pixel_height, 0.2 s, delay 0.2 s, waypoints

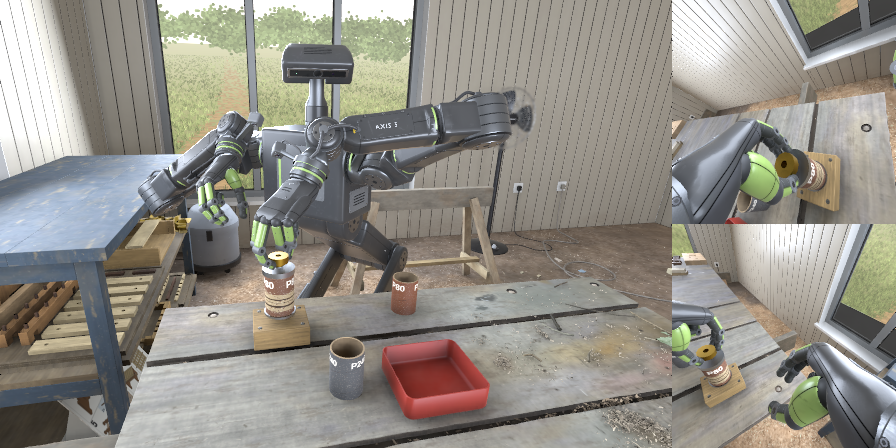R -211 251 772, 40 86 -33, -64 0 -77, 34, tips 15 22 124, 24 72 125, 6 71 125, -10 40 66, -22 39 60. L -96 280 632, 1 100 0, 64 0 77, 29, tips 15 -25 124, 24 -68 125, 6 -69 125, -10 -42 56, -22 -42 51. Base. Camera 441, 1 33 95, 100 -2 0

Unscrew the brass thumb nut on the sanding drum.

R231214190499500499501t500500500i500499500m500500500r500500500l500500500 L276255163500403500486t502484496i499507498m499507498r500500500l501502501 B500500500
